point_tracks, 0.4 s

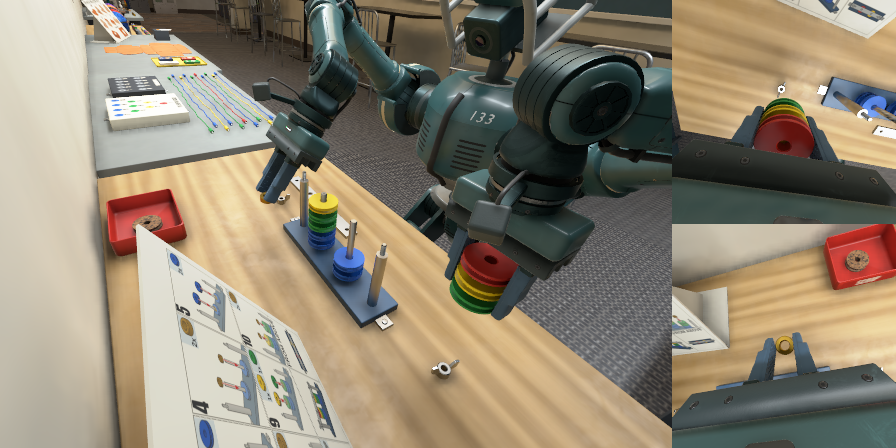R -115 -57 533, -53 81 23, -53 -54 65, 25. L 161 72 357, -6 80 60, -54 -53 65, 56. Base. Camera 445, 7 -80 -60
0: (303.3, 127.0, 0.505)
1: (272.4, 195.9, 0.518)
2: (262.1, 183.5, 0.547)
10: (520.4, 196.3, 0.285)
11: (450.8, 265.4, 0.381)
12: (506.5, 309.6, 0.332)
base: (0.000, 0.000, 0.000)

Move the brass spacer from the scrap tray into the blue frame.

0: (368.3, 133.0, 0.480)
1: (330.0, 201.3, 0.501)
2: (323.5, 195.2, 0.514)
10: (520.6, 195.6, 0.285)
11: (454.0, 267.4, 0.378)
12: (502.5, 305.9, 0.335)
